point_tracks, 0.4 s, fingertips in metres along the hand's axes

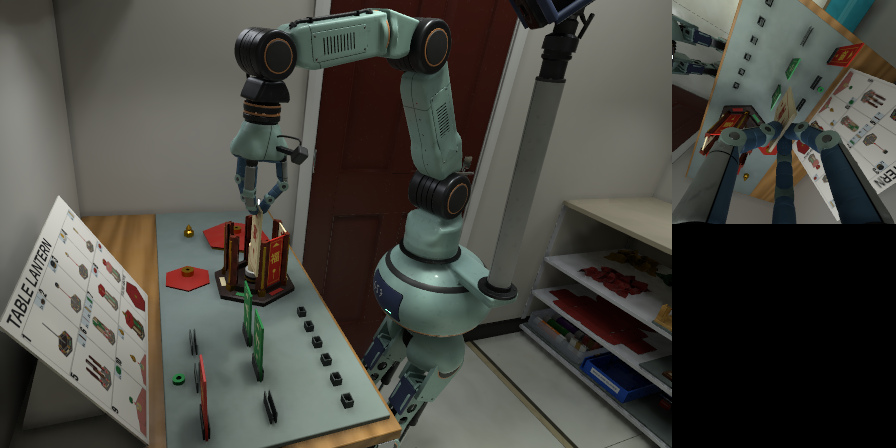R -140 -31 742, -13 91 39, -92 3 -39, 0, tips 0 -10 146, 5 4 145, -6 4 145. Base. Camera 626, 13 -91 -40
0: (259.4, 137.7, 0.696)
1: (260.9, 205.1, 0.746)
2: (249.6, 205.3, 0.738)
3 thumb: (0.000, -0.010, 0.146)
4 index: (0.005, 0.004, 0.145)
5 middle: (-0.006, 0.004, 0.145)
base: (0.000, 0.000, 0.000)

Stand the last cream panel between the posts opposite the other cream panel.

0: (246.9, 128.4, 0.782)
1: (251.8, 189.2, 0.835)
2: (235.8, 189.2, 0.823)
3 thumb: (0.000, 0.008, 0.136)
4 index: (-0.015, -0.009, 0.129)
5 middle: (0.014, -0.008, 0.130)
